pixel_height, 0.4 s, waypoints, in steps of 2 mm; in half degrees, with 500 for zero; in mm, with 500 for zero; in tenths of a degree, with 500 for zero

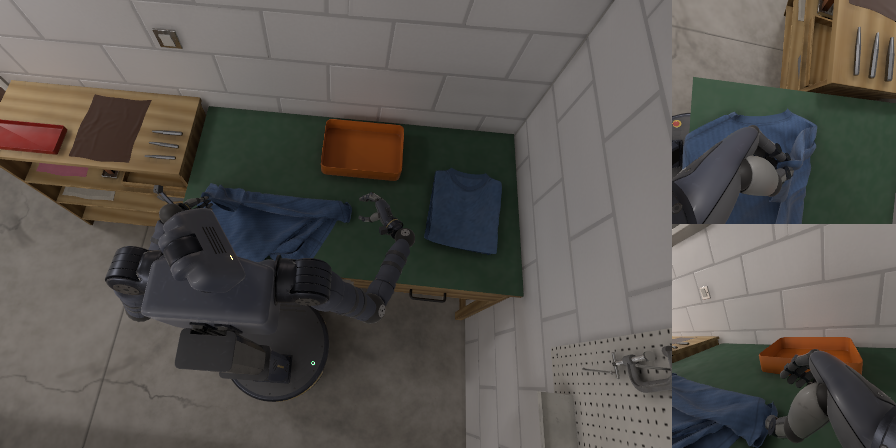R 108 1453 630, -73 62 28, 8 -32 94, 55, tips 15 12 124, 21 82 125, 4 82 125, -12 82 121, -28 85 109. L -485 1400 643, 58 45 68, 55 -83 8, 0, tips 17 -46 122, 23 -56 127, 4 -46 125, -13 -47 121, -27 -49 110. Base. Camera 2361, 0 93 36, 100 0 0

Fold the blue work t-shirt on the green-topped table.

R356212460485514480499t500500500i500500500m500500500l500500500 L205198481500500500500t505463475i495533484m502512493r500500500 B500500500
